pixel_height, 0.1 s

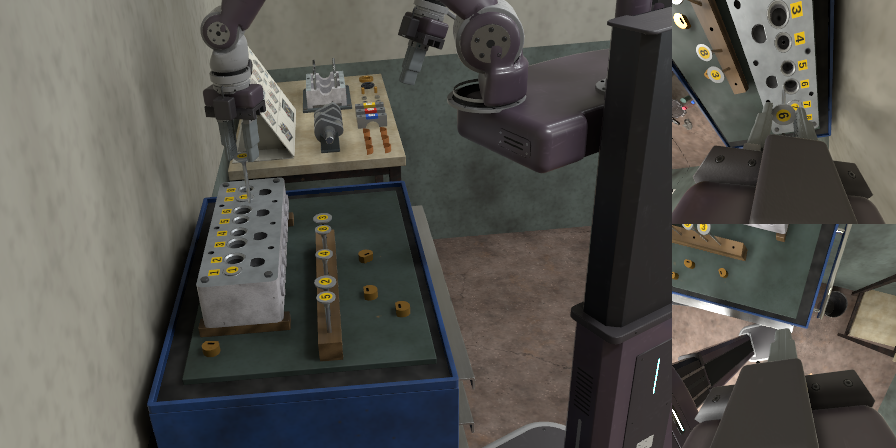R 110 464 1430, -36 92 -18, -45 0 89, 0. L -209 506 1207, 0 100 0, -94 0 35, 32. Base. Camera 736, -4 48 87, 100 8 0

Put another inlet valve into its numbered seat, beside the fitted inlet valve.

R407077272 L234156222500500501490
